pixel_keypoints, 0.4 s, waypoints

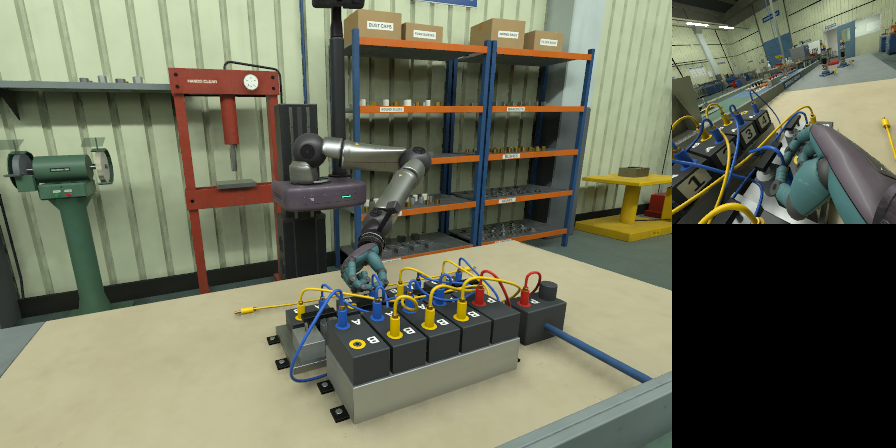R 78 142 719, 31 74 -59, -88 -1 -48, 0, tips 21 38 104, 20 56 106, 7 45 64, -10 43 57, -21 41 52. Base. Camera 1212, -3 -97 -25

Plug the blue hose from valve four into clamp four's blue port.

R517534501542602504531604500t497494502i499505501m499500506r500499504l500498503 B500500500
